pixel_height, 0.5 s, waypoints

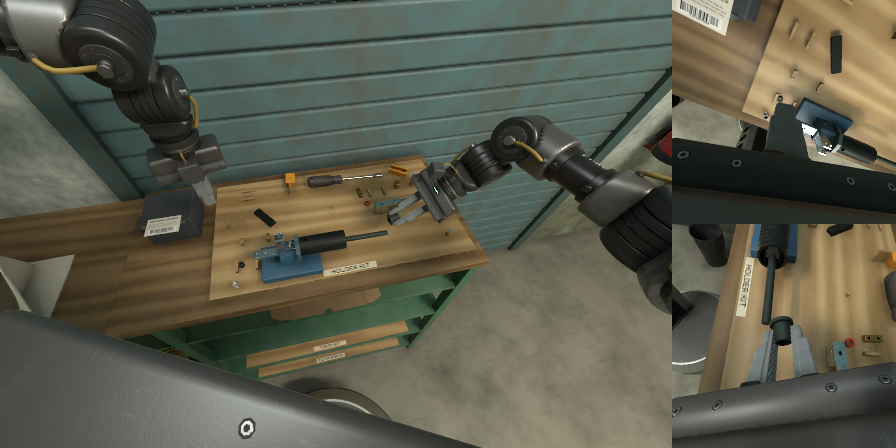R 145 498 410, -74 66 -11, -39 -29 87, 17. L -255 400 379, 0 100 0, 91 0 42, 0. Base. Head 14 52. Camera 592, 0 79 61, 100 0 0

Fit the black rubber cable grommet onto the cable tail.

R400229067462521507484 L207197192500500500501 B500500500 E499500
